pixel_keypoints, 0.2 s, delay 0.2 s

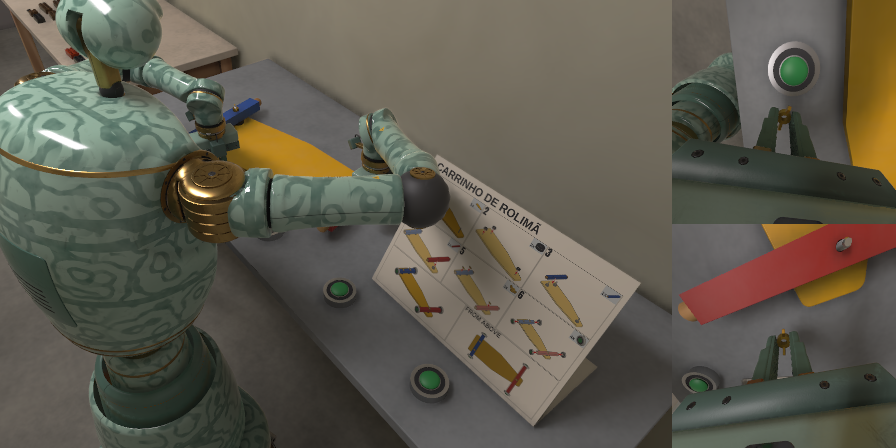R 86 -35 1206, -1 74 67, 69 -48 54, 16. L -291 -124 1315, -1 75 66, 88 -32 36, 16. Base. Camera 1648, 1 -74 -67

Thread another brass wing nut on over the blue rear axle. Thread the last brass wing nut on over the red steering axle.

R537377515534446516533438511 L369322547379380544374386544
